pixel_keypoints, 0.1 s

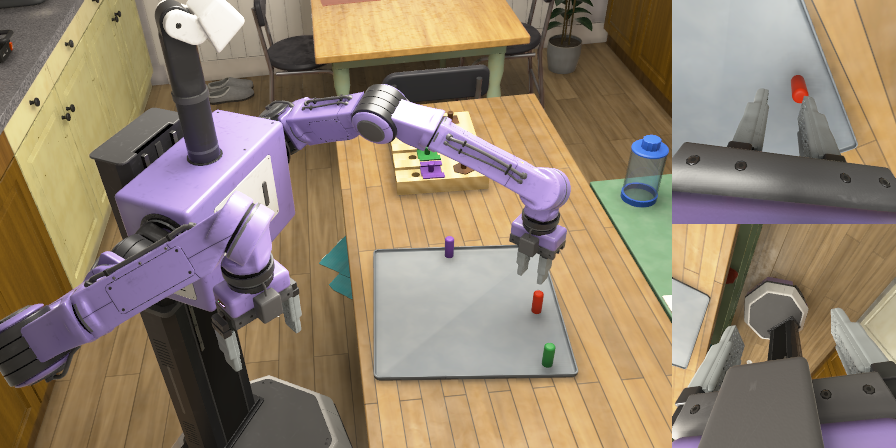R -105 167 999, 8 78 62, -77 44 -46, 94. L 400 97 1408, 7 78 63, 75 37 -55, 33. Base. Camera 1082, -8 -78 -62

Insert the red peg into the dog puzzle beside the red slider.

R414581500 L707515488712591488689575488 B500500500
